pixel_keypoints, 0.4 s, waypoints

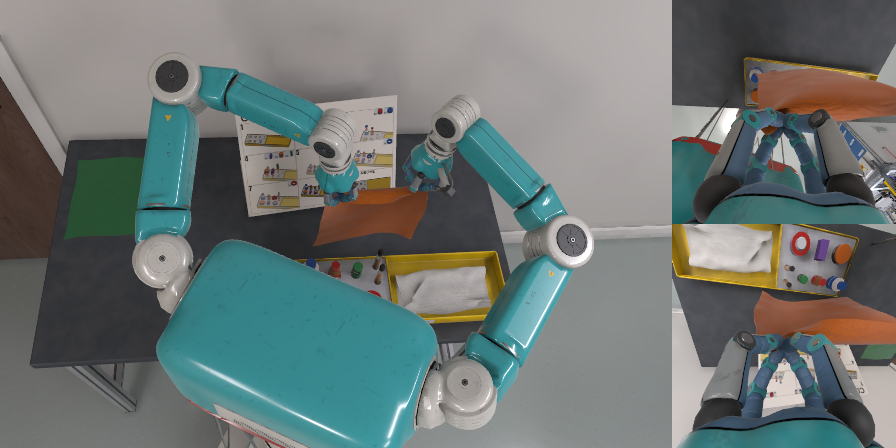R 173 -83 1200, -21 50 84, -83 -54 12, 3, tips 0 -10 120, 5 0 118, 0 6 119, -6 0 118. L 6 -58 1169, 5 46 89, 53 -77 36, 0, tips 0 5 119, 6 0 119, 0 -7 121, -5 0 119. Base. Camera 2167, 8 -48 -87

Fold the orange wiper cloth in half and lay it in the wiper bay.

R597388499581443500575436499t500515490i483500487m500480486r519500486 L497409500503451500498462500t500488491i478500482m500525480r522500483 B515507405
